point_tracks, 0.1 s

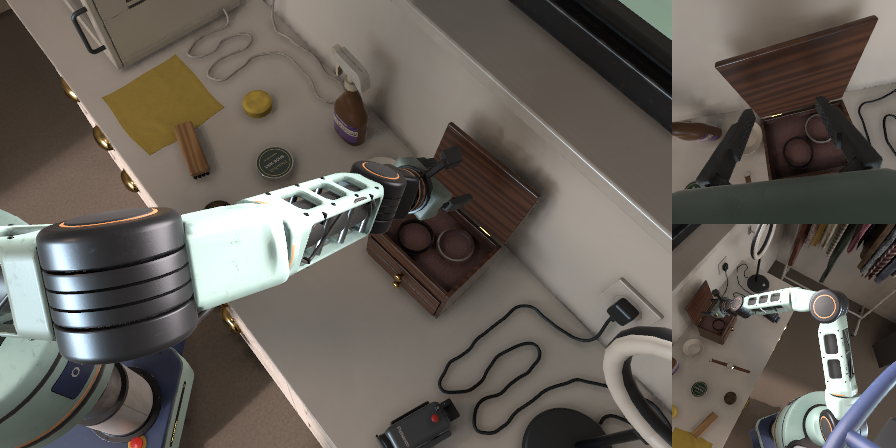R 180 -69 939, 58 -15 80, 62 71 -33, 73. Camera 1066, 1 -43 -90
0: (411.2, 187.5, 0.843)
1: (427.5, 160.7, 0.954)
2: (467.1, 200.3, 0.924)

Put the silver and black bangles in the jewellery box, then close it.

0: (438.3, 158.1, 0.814)
1: (449.3, 130.3, 0.923)
2: (493.9, 167.8, 0.895)
